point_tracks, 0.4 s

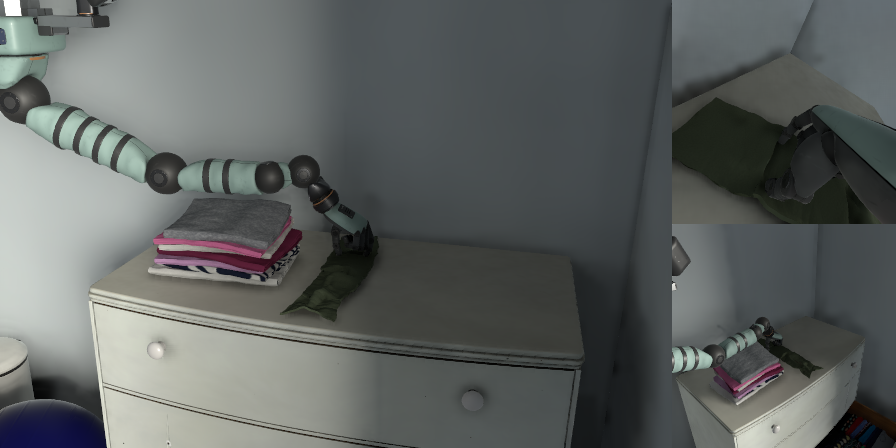R 40 68 1608, 0 89 47, 98 10 -19, 33, tips 15 14 124, 23 80 125, 5 44 74, -11 40 66, -27 38 60. Base. Camera 1447, 1 -95 -32
0: (352.0, 206.4, 1.552)
1: (340.7, 249.8, 1.613)
2: (362.3, 252.1, 1.603)
3: (0.015, 0.014, 0.124)
4: (0.023, 0.080, 0.125)
5: (0.005, 0.044, 0.074)
6: (-0.011, 0.040, 0.066)
7: (-0.027, 0.038, 0.060)
base: (0.000, 0.000, 0.000)

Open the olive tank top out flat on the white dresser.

0: (351.0, 206.4, 1.553)
1: (337.6, 249.5, 1.615)
2: (363.3, 252.2, 1.603)
3: (0.015, 0.007, 0.124)
4: (0.025, 0.090, 0.125)
5: (0.005, 0.043, 0.074)
